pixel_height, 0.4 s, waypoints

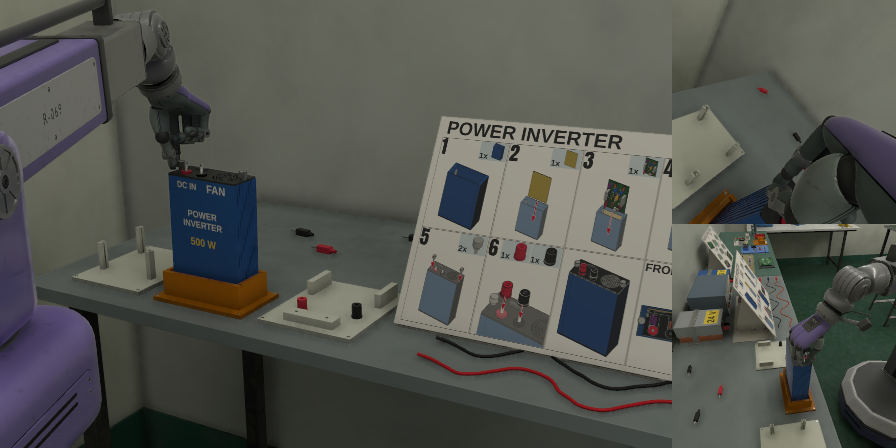R -256 323 1398, 1 100 0, 27 0 96, 0, tips 18 43 120, 17 54 121, 6 34 80, -8 30 74, -17 31 65. Base. Camera 535, -1 29 96, 100 2 0

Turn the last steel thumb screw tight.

R176160211500500500501t492492501i504510501m500500500l500500500 B500500500
